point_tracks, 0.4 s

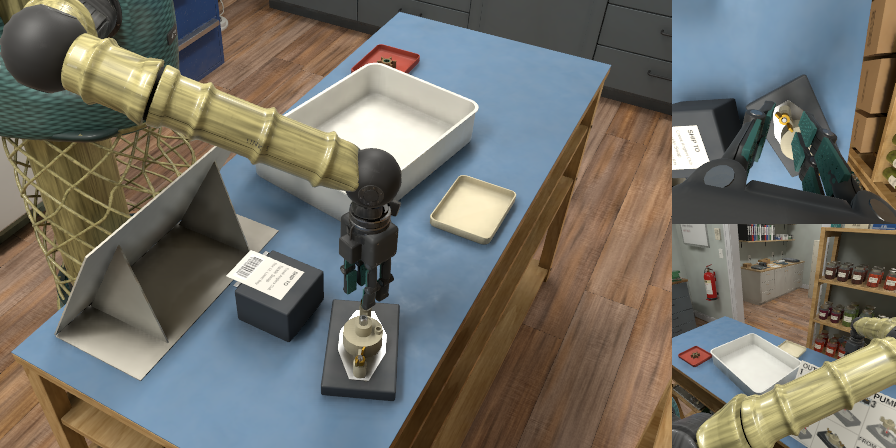R 50 105 1213, -1 74 67, 64 52 -57, 34. Base. Camera 989, 0 -75 -67
0: (367.9, 232.9, 1.133)
1: (354.6, 276.8, 1.229)
2: (376.1, 295.1, 1.198)
base: (0.000, 0.000, 0.000)

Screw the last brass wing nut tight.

0: (367.6, 236.3, 1.139)
1: (349.2, 288.5, 1.220)
2: (381.4, 289.7, 1.218)
